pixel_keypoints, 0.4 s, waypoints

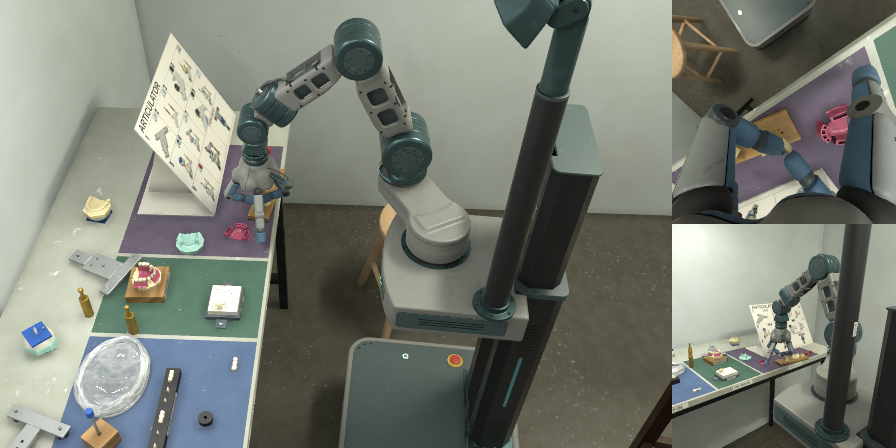R -192 -44 1727, -5 67 74, -99 8 -14, 8, tips 0 -13 128, 112 0 148, 0 14 128, -112 0 147. Base. Camera 1221, 2 -71 -70

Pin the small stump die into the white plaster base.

R417429446412484446404480447t500501498i500500500m500497498r501500500 B500500500
